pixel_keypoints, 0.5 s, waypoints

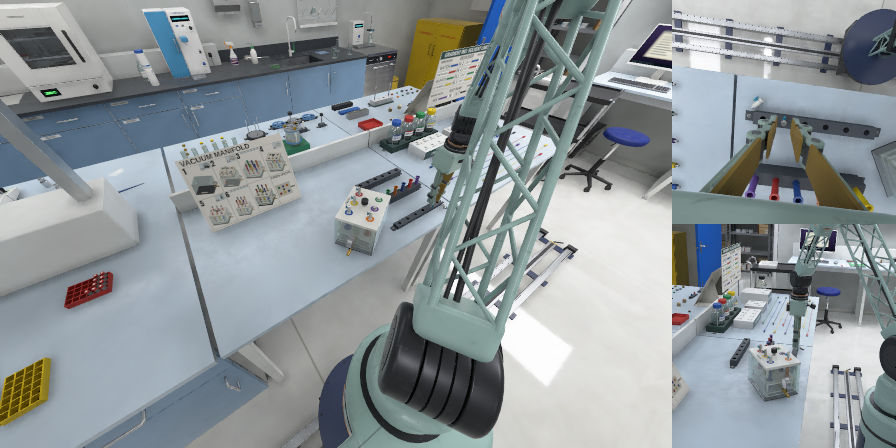R 436 -118 989, 0 67 74, -84 41 -37, 28. Base. Head -33 48. Camera 727, 0 -67 -74

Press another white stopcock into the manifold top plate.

R605432520597464513593466524
